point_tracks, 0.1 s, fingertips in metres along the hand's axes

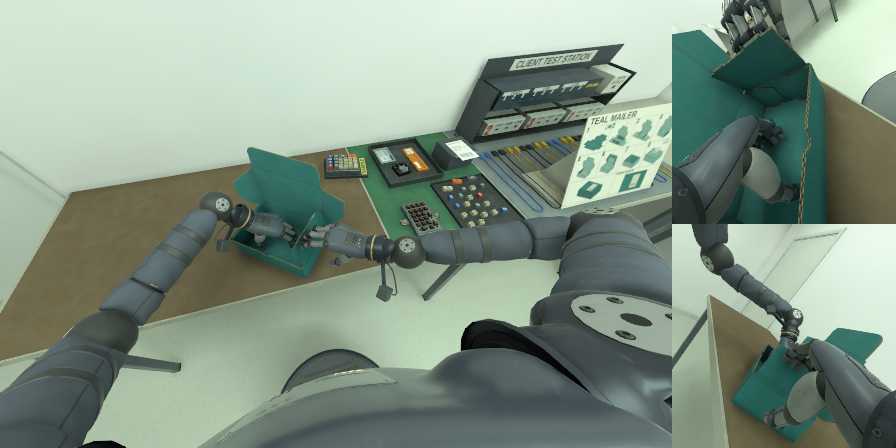R -42 77 585, -58 32 75, -76 -54 -35, 79, tips 15 0 125, 21 94 126, 4 93 125, -12 94 122, -28 94 108. L -183 67 704, 1 58 82, -99 12 -8, 70, tips 15 -4 124, 21 -89 125, 4 -88 125, -13 -89 121, -28 -91 109. Base. Head -15 54. Camera 1427, 0 -59 -81
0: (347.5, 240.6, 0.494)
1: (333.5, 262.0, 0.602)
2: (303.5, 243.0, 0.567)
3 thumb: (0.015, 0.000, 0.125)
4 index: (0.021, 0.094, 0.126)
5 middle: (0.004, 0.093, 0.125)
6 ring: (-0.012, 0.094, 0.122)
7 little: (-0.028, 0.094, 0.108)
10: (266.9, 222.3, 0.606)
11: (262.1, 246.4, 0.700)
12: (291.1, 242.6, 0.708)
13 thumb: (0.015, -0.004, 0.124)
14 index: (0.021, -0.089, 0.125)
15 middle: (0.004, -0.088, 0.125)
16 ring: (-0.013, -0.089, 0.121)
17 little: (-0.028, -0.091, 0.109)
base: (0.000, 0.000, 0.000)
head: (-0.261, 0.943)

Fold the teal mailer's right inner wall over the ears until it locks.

0: (334.6, 241.1, 0.499)
1: (325.4, 262.8, 0.607)
2: (295.5, 242.0, 0.580)
3 thumb: (0.015, 0.000, 0.124)
4 index: (0.021, 0.094, 0.125)
5 middle: (0.004, 0.094, 0.125)
6 ring: (-0.013, 0.095, 0.122)
7 little: (-0.028, 0.095, 0.107)
10: (268.1, 225.3, 0.619)
11: (265.2, 248.8, 0.712)
12: (289.1, 245.6, 0.719)
13 thumb: (0.017, -0.012, 0.124)
15 middle: (0.002, -0.092, 0.127)
16 ring: (-0.013, -0.090, 0.121)
